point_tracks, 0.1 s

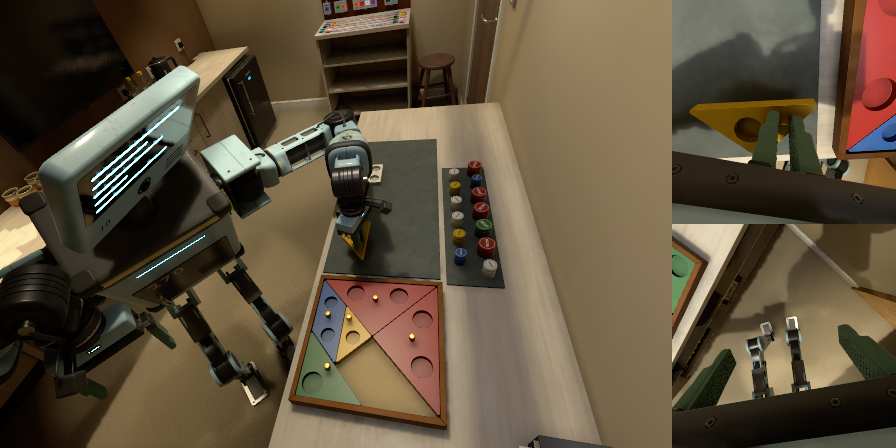R -339 239 550, 17 69 70, -76 55 -34, 110. L 63 45 896, 17 69 71, -47 69 -55, 13. Base. Camera 767, -17 -69 -70
0: (83.7, 332.4, 0.465)
1: (170.6, 338.7, 0.572)
2: (95.5, 392.2, 0.528)
10: (352.0, 208.2, 0.812)
11: (355.4, 243.7, 0.887)
12: (360.5, 235.2, 0.905)
base: (0.000, 0.000, 0.000)

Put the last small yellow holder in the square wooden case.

0: (83.7, 332.8, 0.465)
1: (170.7, 339.0, 0.572)
2: (95.6, 392.5, 0.527)
10: (352.1, 213.1, 0.767)
11: (356.3, 248.2, 0.847)
12: (360.5, 243.0, 0.856)
